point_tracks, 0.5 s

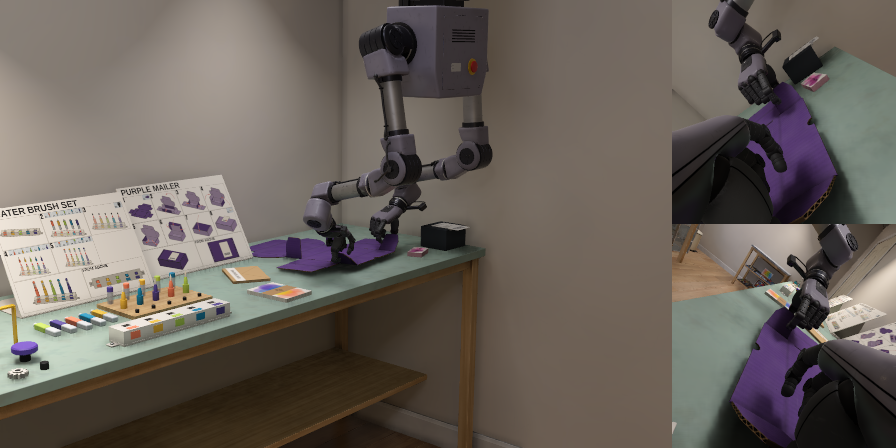R 159 69 3038, -17 99 2, -65 -10 -75, 25, tips 15 18 109, 23 74 109, 5 43 74, -11 40 66, -27 38 60. L 22 108 2842, 10 91 40, -44 40 -81, 26, tips 15 -18 108, 23 -75 110, 5 -44 75, -11 -40 66, -27 -38 60. Base. Camera 693, 0 -98 -19
0: (388.5, 208.3, 3.035)
1: (386.5, 244.0, 3.055)
2: (378.2, 242.9, 3.021)
3: (0.015, 0.018, 0.109)
4: (0.023, 0.074, 0.109)
5: (0.005, 0.043, 0.074)
6: (-0.011, 0.040, 0.066)
7: (-0.027, 0.038, 0.060)
10: (338.1, 222.5, 2.794)
11: (338.7, 260.4, 2.824)
12: (345.0, 254.1, 2.861)
13: (0.015, -0.018, 0.108)
14: (0.023, -0.075, 0.110)
15: (0.005, -0.044, 0.075)
16: (-0.011, -0.040, 0.066)
17: (-0.027, -0.038, 0.060)
base: (0.000, 0.000, 0.000)

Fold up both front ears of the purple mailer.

0: (384.3, 205.1, 3.008)
1: (380.0, 241.4, 3.017)
2: (371.9, 238.9, 2.984)
3: (0.016, 0.019, 0.108)
5: (0.005, 0.044, 0.075)
7: (-0.027, 0.038, 0.059)
10: (343.7, 216.0, 2.816)
11: (346.4, 252.5, 2.856)
12: (352.2, 245.1, 2.890)
13: (0.016, -0.019, 0.108)
14: (0.024, -0.075, 0.110)
15: (0.005, -0.044, 0.074)
16: (-0.011, -0.039, 0.066)
